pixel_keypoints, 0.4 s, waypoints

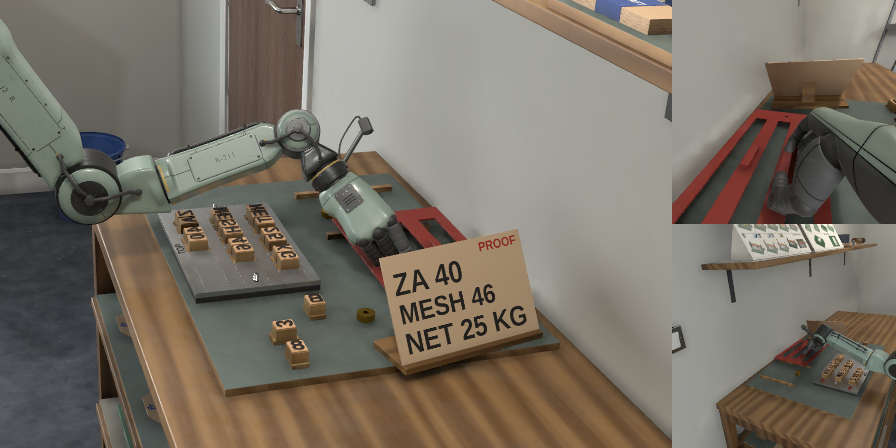R 112 50 1824, 53 67 53, 30 43 -85, 19, tips 22 28 129, 23 81 131, 8 52 78, -14 50 70. Base. Camera 819, 5 -91 -41

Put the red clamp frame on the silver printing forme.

R529468499564537496570547502t502516494i503483492m500502498r500502497 B500500500
